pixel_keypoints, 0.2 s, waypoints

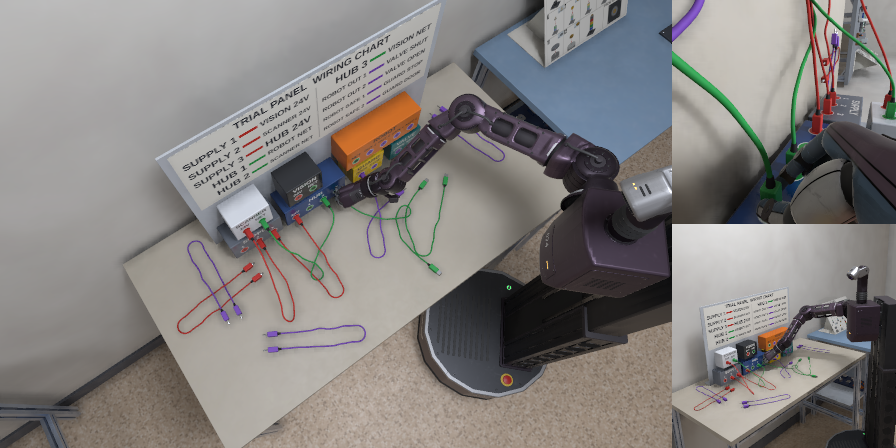R 13 -91 1419, -44 -26 86, -73 66 -17, 3, tips 17 28 104, 14 51 106, 6 37 53, -8 36 47, -18 35 43. Base. Camera 1322, -1 -38 -92

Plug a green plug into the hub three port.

R522468500508449500499460499t500495500i499504500m500500500r500500500l501499501 B500500500
